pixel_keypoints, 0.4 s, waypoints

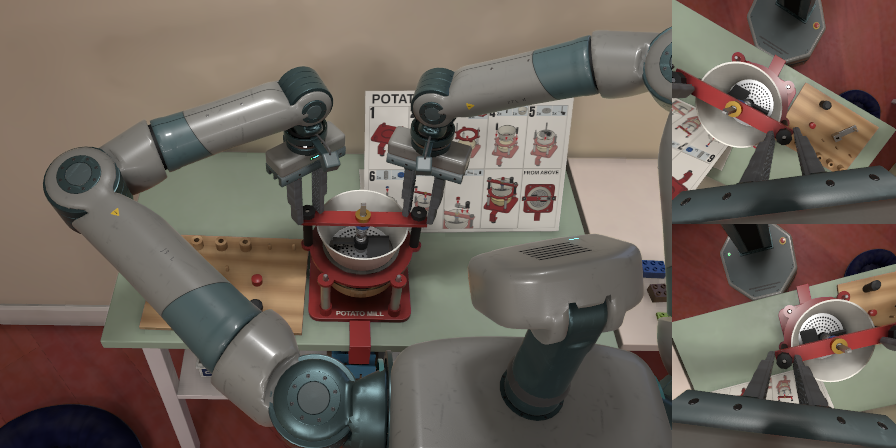R 150 -22 1227, -1 65 76, -92 -30 24, 35. L -51 -24 1227, -1 65 76, -80 45 -40, 35. Base. Camera 1131, 1 -65 -76

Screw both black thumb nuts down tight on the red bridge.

R590409500593470515571491486 L470406500473495494469461505 B500500500
